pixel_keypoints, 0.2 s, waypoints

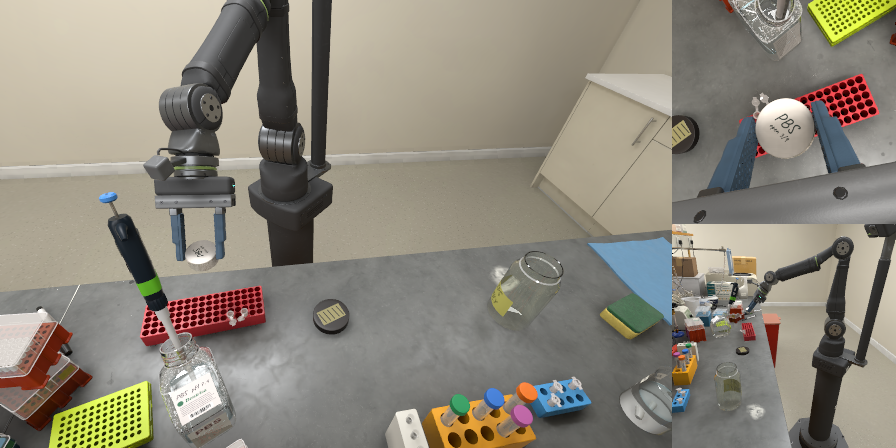R -220 46 522, 1 99 11, -99 3 -15, 49. Camera 566, 6 -75 -66

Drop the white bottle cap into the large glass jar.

R390422490418529497381537492
